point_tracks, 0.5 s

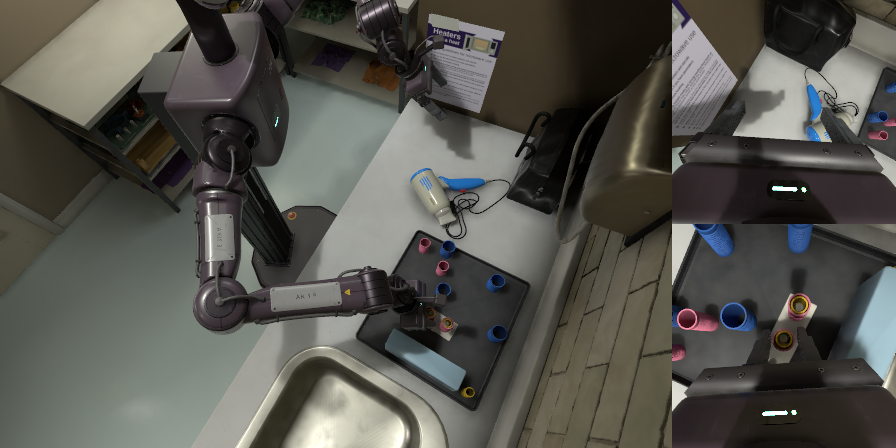R 240 229 937, 60 40 70, -9 90 -43, 37. L 280 -334 979, 73 39 57, -14 89 -42, 110. Base. Camera 1907, -12 -44 -89
0: (407.7, 301.5, 0.854)
1: (429.2, 302.0, 0.950)
2: (429.6, 324.5, 0.925)
10: (412.9, 69.2, 0.911)
11: (439.6, 116.3, 0.952)
12: (440.8, 79.5, 1.007)
base: (0.000, 0.000, 0.000)

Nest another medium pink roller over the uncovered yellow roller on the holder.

0: (408.4, 292.1, 0.822)
1: (430.5, 293.1, 0.919)
2: (431.1, 317.8, 0.892)
10: (412.9, 69.2, 0.911)
11: (439.6, 116.3, 0.952)
12: (440.7, 79.5, 1.007)
